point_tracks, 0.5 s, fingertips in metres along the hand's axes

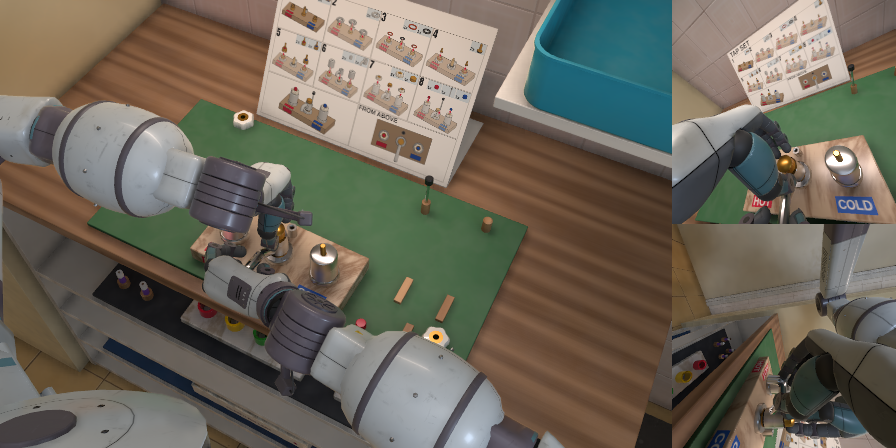R -135 67 1117, 9 -23 97, -95 -33 1, 22, tips 22 37 153, 30 79 154, 6 80 154. L -99 5 1157, 2 60 80, -12 80 -59, 36, tips 21 -30 153, 34 -86 155, 9 -86 155. Base. Camera 1043, -1 -60 -80
0: (230.8, 290.0, 1.000)
1: (261.0, 270.0, 1.117)
2: (235.6, 261.2, 1.117)
3 thumb: (0.022, 0.037, 0.153)
4 index: (0.030, 0.079, 0.154)
5 middle: (0.006, 0.080, 0.154)
10: (266.8, 178.0, 1.061)
11: (270.9, 240.2, 1.140)
12: (276.8, 212.5, 1.174)
13 thumb: (0.021, -0.030, 0.153)
14 index: (0.034, -0.086, 0.155)
15 middle: (0.009, -0.086, 0.155)
base: (0.000, 0.000, 0.000)

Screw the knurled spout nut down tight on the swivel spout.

0: (231.1, 290.0, 1.000)
1: (261.2, 270.0, 1.117)
2: (235.9, 261.2, 1.117)
5 middle: (0.006, 0.079, 0.154)
10: (266.0, 178.1, 1.061)
11: (270.4, 236.1, 1.145)
12: (275.6, 216.6, 1.169)
13 thumb: (0.022, -0.036, 0.154)
14 index: (0.034, -0.078, 0.155)
15 middle: (0.009, -0.077, 0.155)
